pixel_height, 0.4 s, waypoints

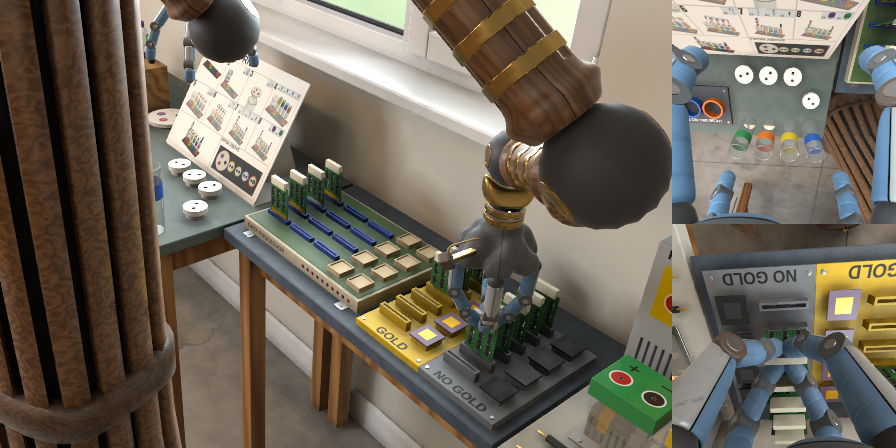R 276 716 952, 0 100 -1, 17 1 99, 9, tips 0 -14 178, 13 -3 176, -2 14 177, -14 3 177. L -259 494 1533, 0 100 3, 100 0 -7, 195, tips 0 110 179, 110 0 179, 0 -110 179, -110 0 179. Base. Camera 791, 2 50 86, 100 -5 0

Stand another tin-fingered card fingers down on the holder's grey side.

R484317074500500500499t500499500i501500500m500501500r499500500 L201055297 B500500500
